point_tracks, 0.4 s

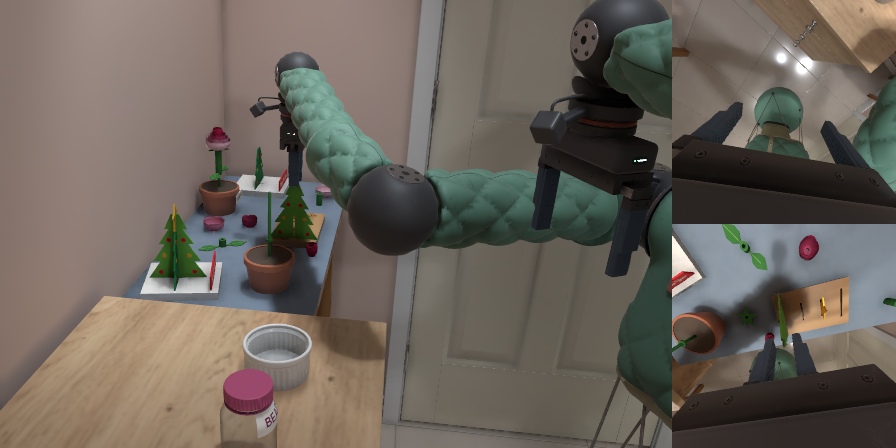R -84 -95 1284, -4 92 39, 11 -38 92, 24. L 260 17 674, -4 92 39, -35 -38 86, 110. Base. Camera 568, 5 -92 -39
0: (295.5, 119.2, 1.237)
1: (292.5, 180.1, 1.264)
2: (296.1, 173.4, 1.304)
10: (599.5, 130.1, 0.627)
11: (538.5, 216.4, 0.730)
12: (620.6, 265.2, 0.618)
base: (0.000, 0.000, 0.000)

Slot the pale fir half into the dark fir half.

0: (295.3, 129.9, 1.245)
1: (293.1, 188.1, 1.283)
2: (294.8, 184.9, 1.301)
10: (598.9, 130.2, 0.627)
11: (538.1, 216.5, 0.730)
12: (620.1, 265.2, 0.618)
